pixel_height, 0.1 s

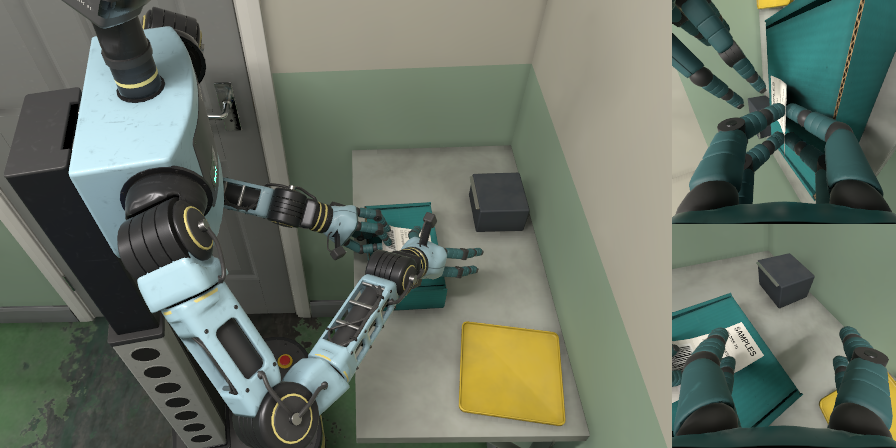R 168 914 680, 52 57 63, 82 -13 -56, 112, tips 18 -66 131, 19 66 131, -19 66 131, -19 -66 131. L 53 945 742, 87 50 3, -50 87 -2, 0, tips 19 8 130, 19 -6 130, -19 -6 131, -19 8 130. Base. Camera 1051, -4 77 64, 100 5 0

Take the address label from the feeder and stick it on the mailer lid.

R437243122t500500500m500500500r500501500 L382239097499501514500t499500500i500500499m500504498r500498500 B500500500
